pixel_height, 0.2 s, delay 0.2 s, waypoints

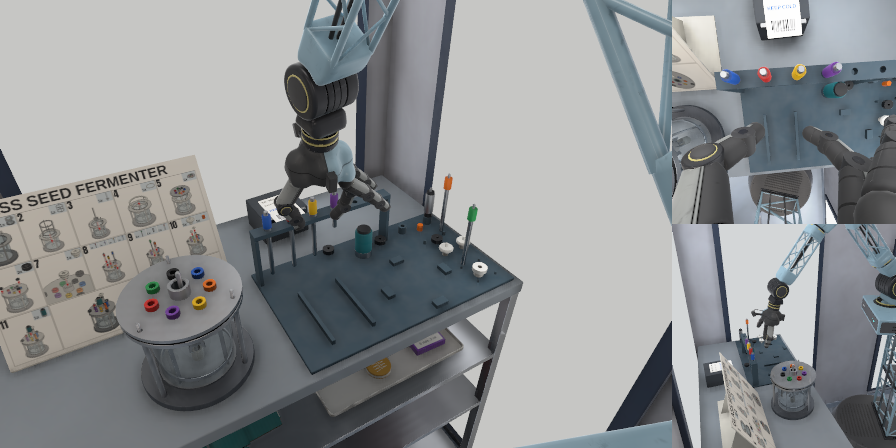R -40 489 718, -6 97 23, 93 -3 38, 51, tips 0 -38 176, 30 125 157, 0 36 178, -30 125 157. Camera 690, -1 58 82, 100 1 0

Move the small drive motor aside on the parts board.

R339210187505503502500t500500500i500500500m500500500r500499501
